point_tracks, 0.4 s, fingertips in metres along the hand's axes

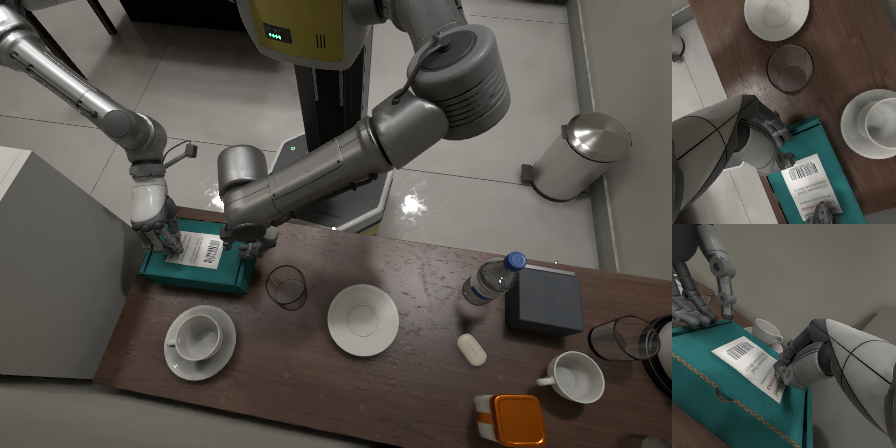R -341 45 779, 13 75 65, 2 65 -76, 0, tips 19 49 133, 24 58 136, 6 54 135, -11 55 131. L -205 50 754, -69 38 62, -72 -30 -62, 18, tips 16 -34 134, 25 -68 135, 7 -68 135, -12 -68 131. Base. Camera 801, -3 -42 -91
0: (149.2, 199.8, 0.701)
1: (176.4, 241.0, 0.787)
2: (173.5, 247.5, 0.772)
3 thumb: (0.019, 0.049, 0.133)
4 index: (0.024, 0.058, 0.136)
5 middle: (0.006, 0.054, 0.135)
6 ring: (-0.011, 0.055, 0.131)
10: (269.0, 225.0, 0.680)
11: (227.1, 244.7, 0.742)
12: (243.5, 249.5, 0.765)
13 thumb: (0.016, -0.034, 0.134)
14 index: (0.025, -0.068, 0.135)
15 middle: (0.007, -0.068, 0.135)
16 ring: (-0.012, -0.068, 0.131)
base: (0.000, 0.000, 0.000)

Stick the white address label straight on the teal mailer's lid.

0: (166.9, 196.0, 0.706)
1: (192.4, 237.1, 0.792)
2: (189.8, 243.5, 0.777)
3 thumb: (0.019, 0.064, 0.126)
4 index: (0.022, 0.047, 0.131)
5 middle: (0.006, 0.049, 0.132)
6 ring: (-0.011, 0.055, 0.132)
10: (269.7, 226.2, 0.684)
11: (228.0, 245.7, 0.746)
12: (244.3, 250.5, 0.770)
13 thumb: (0.016, -0.033, 0.134)
14 index: (0.025, -0.069, 0.135)
